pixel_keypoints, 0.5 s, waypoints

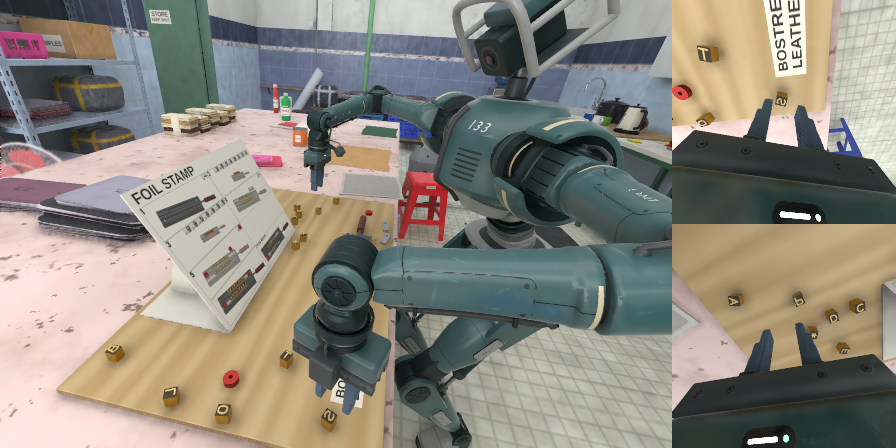R -64 -132 1020, -7 87 48, -38 42 -82, 32. L -1 232 411, -6 88 48, 85 30 -43, 32. Base. Camera 480, 6 -87 -48

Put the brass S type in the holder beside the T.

R481388500 L501694561511792554481762552 B500500500
